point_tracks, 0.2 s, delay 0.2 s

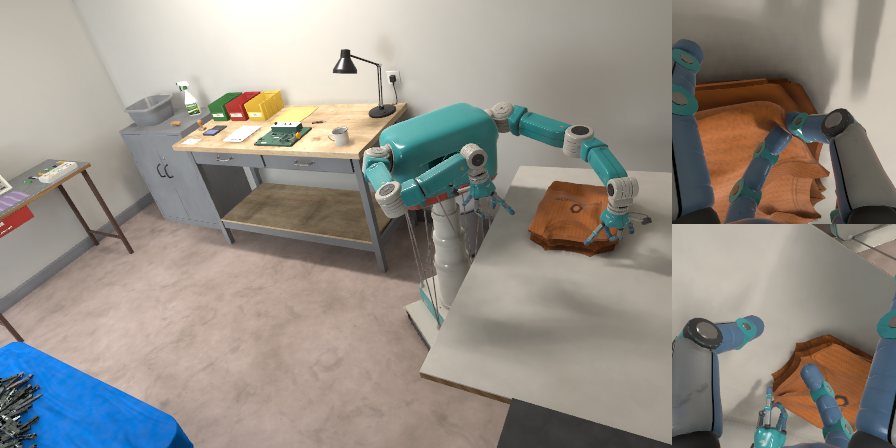R 515 -45 1642, 36 80 48, 70 -57 42, 44, tips 0 -29 124, 95 0 110, 0 29 123, -96 0 109. L 930 45 1641, 19 73 66, 17 64 -75, 0, tips 0 8 121, 75 0 122, 0 -2 117, -83 0 119. Base. Camera 2000, -23 -81 -54
0: (478.9, 180.1, 1.584)
1: (481.3, 215.1, 1.628)
2: (492.1, 204.4, 1.655)
3: (0.000, -0.029, 0.124)
4: (0.095, 0.000, 0.110)
5: (0.000, 0.029, 0.123)
6: (-0.096, 0.000, 0.109)
10: (615.9, 209.8, 1.562)
11: (610.9, 238.1, 1.633)
12: (607.4, 234.3, 1.648)
13: (0.000, 0.008, 0.121)
14: (0.075, 0.000, 0.122)
15: (0.000, -0.002, 0.117)
16: (-0.083, 0.000, 0.119)
base: (0.000, 0.000, 0.000)

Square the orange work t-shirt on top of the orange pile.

0: (478.9, 180.0, 1.584)
1: (481.3, 215.1, 1.628)
2: (492.1, 204.4, 1.655)
3: (0.000, -0.029, 0.123)
4: (0.097, 0.000, 0.107)
6: (-0.095, 0.000, 0.109)
10: (615.7, 210.5, 1.563)
11: (611.1, 238.9, 1.633)
12: (607.5, 235.0, 1.649)
13: (0.000, -0.014, 0.103)
14: (0.076, 0.000, 0.122)
15: (0.000, 0.023, 0.094)
16: (-0.086, 0.000, 0.117)
